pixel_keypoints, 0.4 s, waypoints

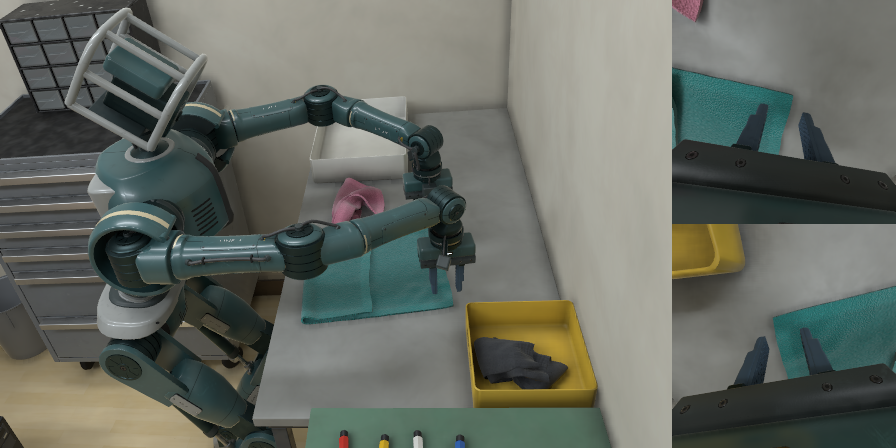R 234 131 1357, 11 81 58, -99 11 3, 41. L 226 -17 1563, 11 80 58, 99 -11 -4, 40. Base. Camera 1769, -12 -80 -58

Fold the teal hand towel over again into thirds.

R607540513622602512593607512 L589442510 B500500500
